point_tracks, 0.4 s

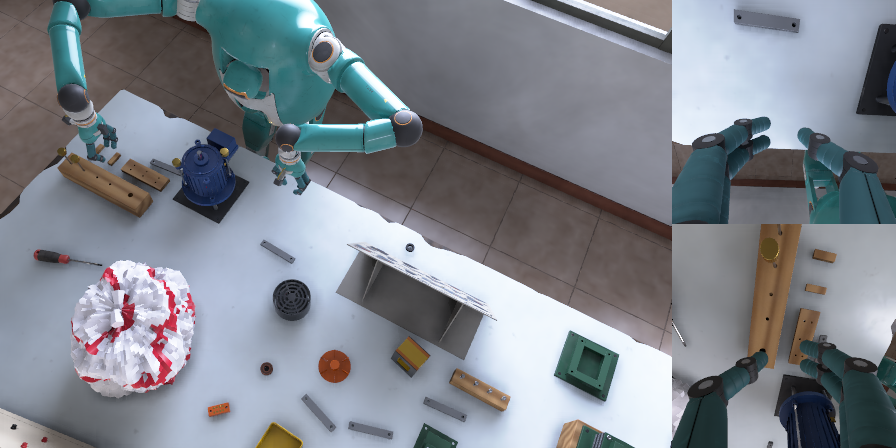R -681 -216 1582, -3 45 89, 25 -86 45, 34, tips 0 -26 146, 12 25 147, -12 25 147. L -135 -118 1609, -5 46 89, -88 -44 18, 29, tips 0 24 145, 12 -23 146, -12 -23 146. Base. Camera 1529, 4 -46 -89
0: (89.2, 124.8, 1.475)
1: (100.5, 157.3, 1.570)
2: (108.6, 142.6, 1.594)
3: (0.000, -0.026, 0.146)
4: (0.012, 0.025, 0.147)
5: (-0.012, 0.025, 0.147)
10: (289.1, 161.3, 1.502)
11: (283.0, 180.2, 1.613)
12: (297.2, 187.3, 1.604)
13: (0.000, 0.024, 0.145)
14: (0.012, -0.023, 0.146)
15: (-0.012, -0.023, 0.146)
base: (0.000, 0.000, 0.000)

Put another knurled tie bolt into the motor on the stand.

0: (60.6, 125.0, 1.500)
1: (70.2, 155.6, 1.596)
2: (84.0, 143.6, 1.617)
10: (289.0, 161.2, 1.501)
11: (282.9, 180.1, 1.612)
12: (297.2, 187.2, 1.603)
